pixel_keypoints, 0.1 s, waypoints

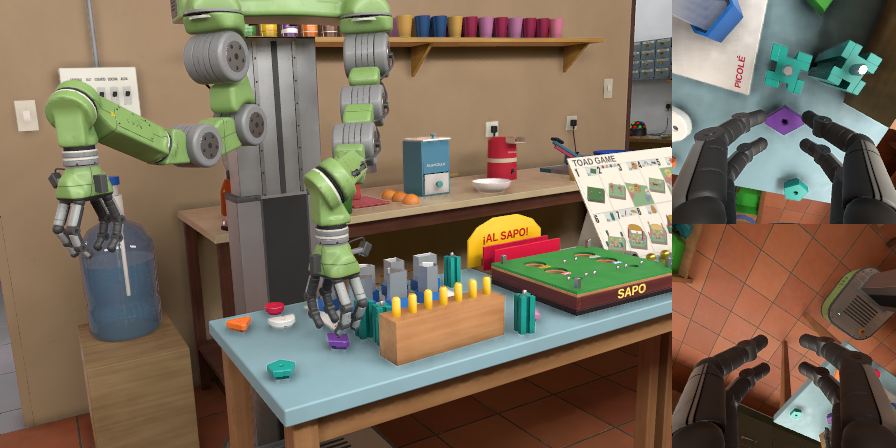R -445 43 1087, 5 98 20, 47 -20 86, 34, tips 19 -25 146, 18 25 146, -18 25 146, -18 -25 146. L 1 179 1082, 5 98 20, 64 12 -75, 38, tips 19 27 147, 18 -27 147, -18 -27 147, -18 27 146. Base. Camera 1236, -5 -98 -20

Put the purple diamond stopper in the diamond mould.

R249436500246538500270528500t500500500i500500500m500500500r500500500 L496556501510655503492645499t500500500i500500500m500500500r500500500 B499500500
